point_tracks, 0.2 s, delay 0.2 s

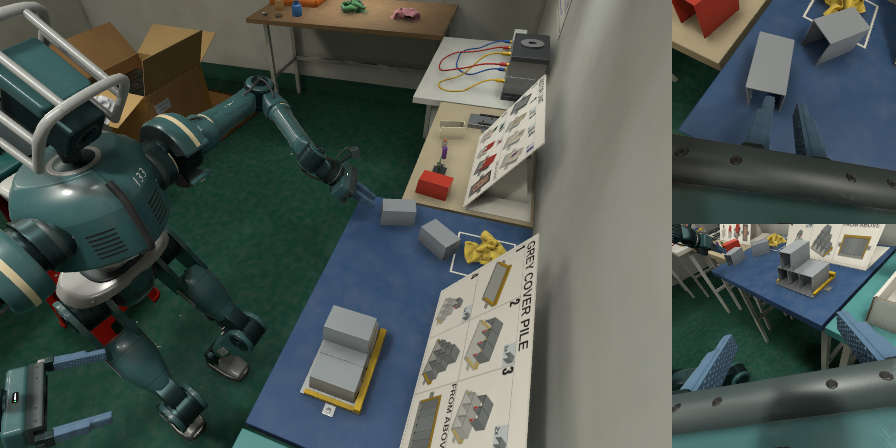R -386 265 647, 85 -8 53, 47 59 -66, 110. L 98 -68 1114, 77 50 39, -10 70 -71, 22. Base. Camera 826, -4 -72 -70
0: (5.5, 408.8, 0.583)
1: (96.9, 352.6, 0.689)
2: (102.8, 421.4, 0.604)
10: (336.8, 175.9, 1.066)
11: (369.3, 204.1, 1.099)
12: (369.8, 194.2, 1.129)
base: (0.000, 0.000, 0.000)

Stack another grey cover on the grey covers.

0: (5.6, 408.8, 0.583)
1: (97.0, 352.7, 0.689)
2: (102.9, 421.4, 0.604)
10: (345.2, 190.4, 1.094)
11: (376.5, 217.4, 1.128)
12: (376.7, 207.3, 1.157)
